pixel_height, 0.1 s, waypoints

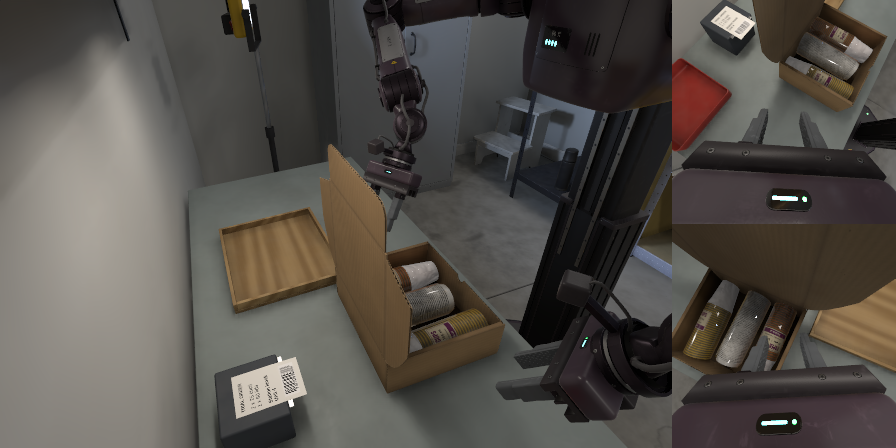R 60 461 675, -36 84 -41, -75 0 67, 45. L 199 432 282, -45 79 42, 68 0 73, 45. Base. Camera 647, -4 56 82, 100 6 0

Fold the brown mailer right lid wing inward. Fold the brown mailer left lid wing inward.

R359191223499465501500 L516373216500500501500 B500500500
